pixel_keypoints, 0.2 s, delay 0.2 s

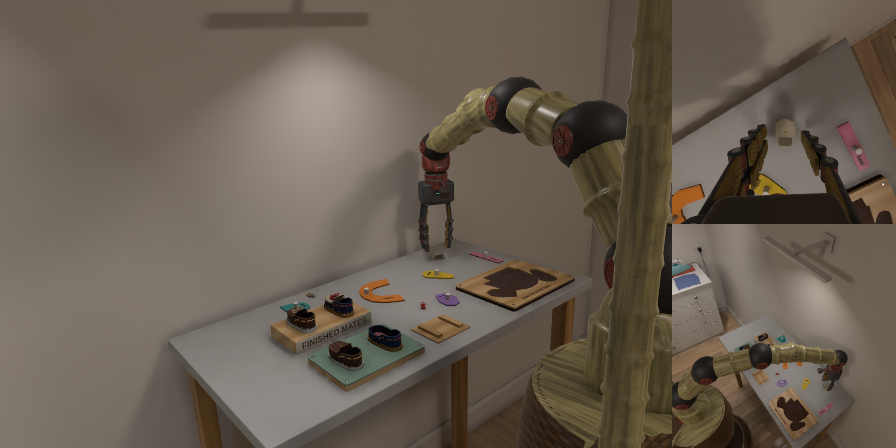R 291 52 1505, 7 96 28, 99 -10 12, 54. Base. Camera 559, -7 -95 -29

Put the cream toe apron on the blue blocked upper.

R598468501587529501611526500 B500500500
